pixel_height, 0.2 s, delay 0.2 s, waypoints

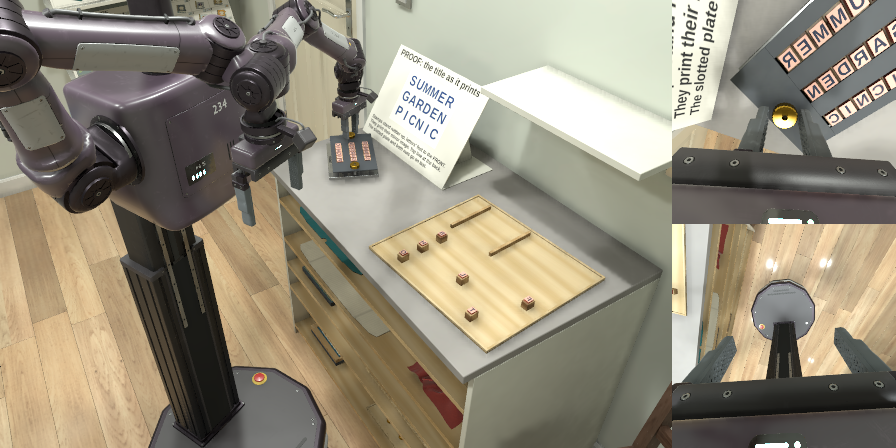R -128 578 811, 0 100 0, -59 0 -81, 110. L 5 949 1683, 1 100 1, -66 1 -75, 33. Base. Camera 1004, -3 62 79, 100 4 0

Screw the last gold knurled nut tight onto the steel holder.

R272198426500500500500 L349131054499398500500 B500500500
